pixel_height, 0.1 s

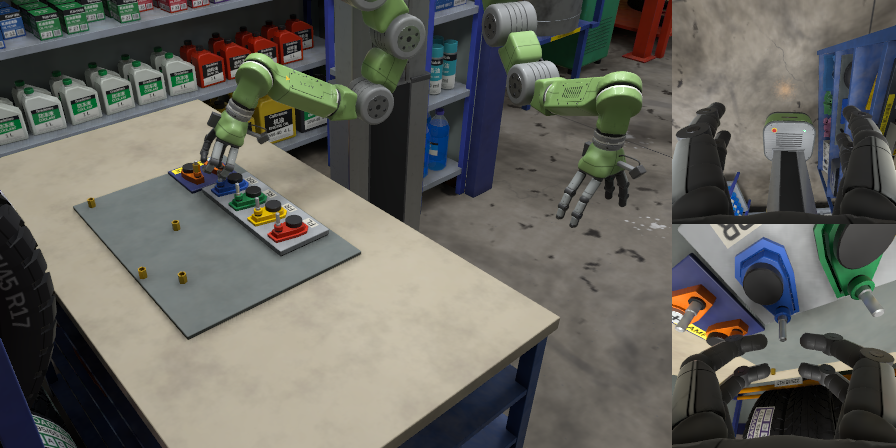R -303 738 1339, -49 86 -12, 25 0 -97, 32, tips 18 -24 131, 18 24 130, -18 23 131, -18 -23 131. L 533 749 1176, 0 100 0, -86 0 -51, 126, tips 18 74 147, 18 -74 147, -18 -74 147, -18 74 147. Base. Camera 826, -1 55 83, 100 1 0

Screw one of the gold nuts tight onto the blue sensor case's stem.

R206166099500500500501t500499500i500500500m500500500r500500500 L591206076500500500500 B500500500
